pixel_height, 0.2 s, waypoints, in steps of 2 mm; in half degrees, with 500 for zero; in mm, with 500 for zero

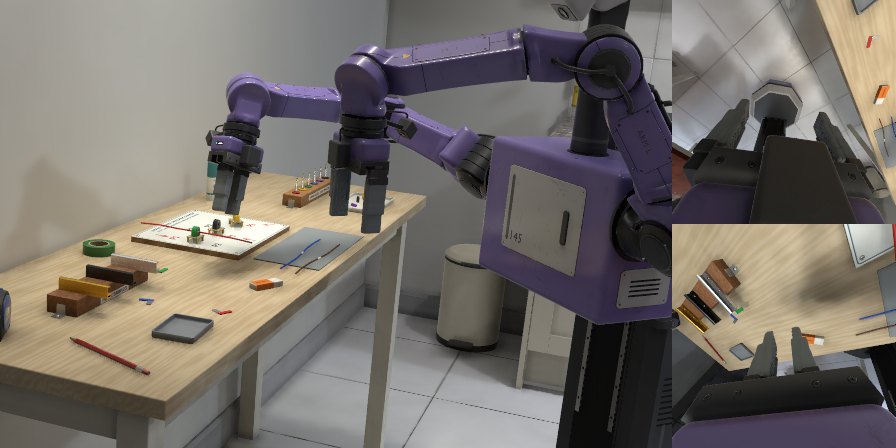R -168 422 1751, -11 94 -34, 63 33 71, 24. L 56 342 1425, 0 100 0, -45 0 89, 94. Camera 1353, 2 24 97, 100 -8 0

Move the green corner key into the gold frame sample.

R210215458496448527500 L353215505500500500500
